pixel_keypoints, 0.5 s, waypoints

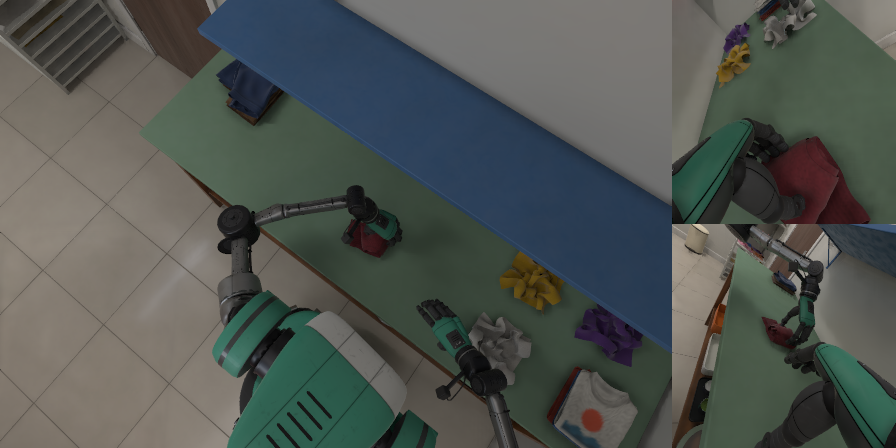R 262 283 1072, -13 5 99, -45 -89 -2, 96, tips 15 -12 123, 21 106 124, 4 107 125, -13 107 121, -28 104 102. L 135 41 1218, -5 26 97, -92 -40 6, 58, tips 15 -11 124, 21 -83 126, 4 -84 125, -12 -84 122, -28 -86 109. Base. Camera 1219, 0 -27 -96

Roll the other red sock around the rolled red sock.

R611666500t500500500i500500500m500500500r500501501l500500500 L548505504529511504554526503t500501500i500500500m500500500r500500500l500500500 B500500500
